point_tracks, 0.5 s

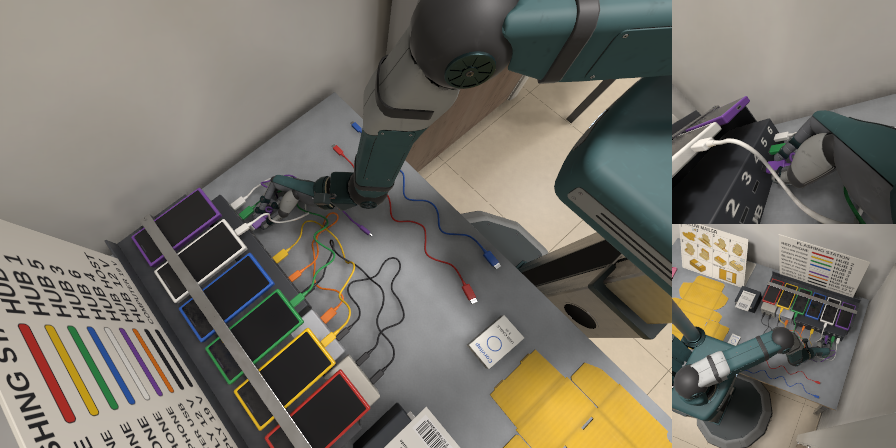R -156 -15 728, -70 67 24, -58 -73 36, 4, tips 7 31 125, 17 54 126, 6 45 63. Base. Camera 719, -5 -31 -95
0: (298.6, 175.1, 0.699)
1: (262.2, 220.1, 0.724)
2: (256.5, 211.8, 0.732)
3: (0.007, 0.031, 0.125)
4: (0.017, 0.054, 0.126)
5: (0.006, 0.045, 0.063)
base: (0.000, 0.000, 0.000)

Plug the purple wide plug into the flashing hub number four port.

0: (292.5, 170.7, 0.681)
1: (263.0, 218.3, 0.724)
2: (257.9, 211.5, 0.731)
3: (0.015, 0.044, 0.123)
4: (0.018, 0.045, 0.124)
5: (0.006, 0.045, 0.065)
